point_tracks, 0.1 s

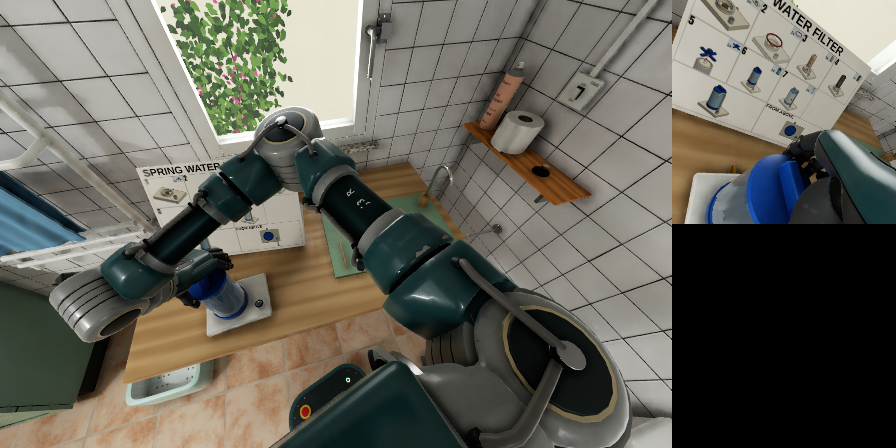R -293 131 506, 0 60 80, 19 -79 59, 83, tips 14 -1 124, 22 97 125, 4 97 126, -13 90 122, -27 90 109. Base. Head -31 53. Camera 659, 0 -60 -80
0: (175.1, 255.5, 0.410)
1: (192.6, 303.9, 0.475)
2: (216.7, 261.0, 0.536)
3: (0.014, -0.001, 0.124)
4: (0.022, 0.097, 0.125)
5: (0.004, 0.097, 0.126)
6: (-0.013, 0.090, 0.122)
7: (-0.027, 0.090, 0.109)
base: (0.000, 0.000, 0.000)
head: (-0.540, 0.926)

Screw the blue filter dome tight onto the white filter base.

0: (172.3, 253.4, 0.403)
1: (189.7, 304.0, 0.467)
2: (215.7, 258.5, 0.531)
3: (0.015, -0.005, 0.124)
4: (0.022, 0.101, 0.125)
5: (0.004, 0.101, 0.126)
6: (-0.013, 0.097, 0.122)
7: (-0.027, 0.095, 0.107)
